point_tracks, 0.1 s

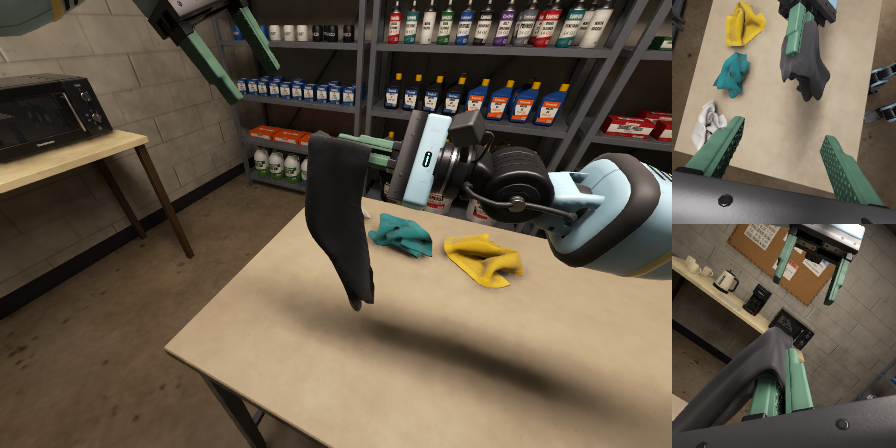R 14 -105 356, -93 -28 23, 29 -96 -2, 5. L -109 -189 336, 49 67 56, -41 74 -54, 75. Base. Head -6 37. Camera 1352, 0 -80 -61
0: (434.8, 166.3, 0.329)
1: (342.4, 154.3, 0.356)
2: (347.6, 136.9, 0.356)
10: (172.3, -38.9, 0.269)
11: (227.1, 93.6, 0.310)
12: (270.4, 60.9, 0.361)
base: (0.000, 0.000, 0.000)
head: (-0.098, 0.651)

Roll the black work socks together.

0: (434.2, 167.5, 0.330)
1: (342.4, 153.1, 0.355)
2: (347.2, 140.9, 0.360)
10: (173.4, -35.3, 0.271)
11: (227.6, 95.7, 0.312)
12: (270.5, 63.1, 0.363)
